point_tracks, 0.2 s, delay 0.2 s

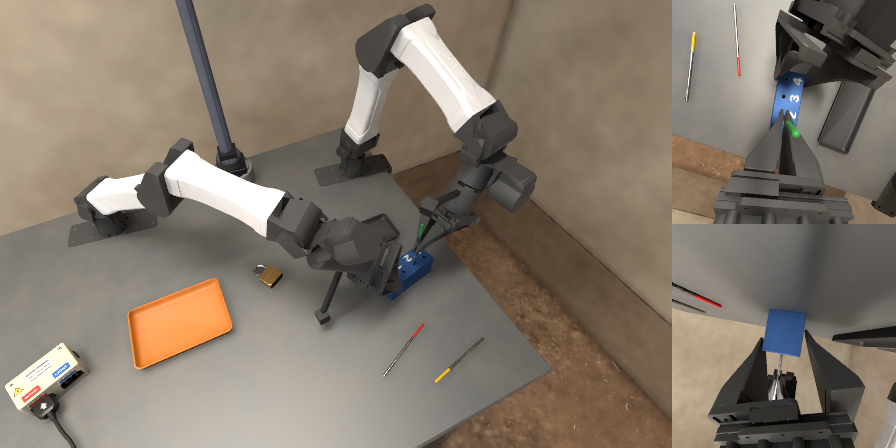R 99 114 764, 76 14 64, -56 -35 75, 52. L 154 45 733, -36 80 49, -60 -60 53, 4. Camera 700, -3 -64 -77
0: (340.0, 277.7, 0.688)
1: (398.4, 289.9, 0.737)
2: (373.9, 272.7, 0.791)
10: (449.0, 193.7, 0.674)
11: (412.5, 242.9, 0.739)
12: (421.5, 250.8, 0.727)

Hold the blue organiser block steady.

0: (340.0, 277.5, 0.688)
1: (398.2, 289.8, 0.738)
2: (374.0, 272.8, 0.791)
10: (448.2, 196.3, 0.680)
11: (412.8, 245.7, 0.743)
12: (420.4, 252.3, 0.733)
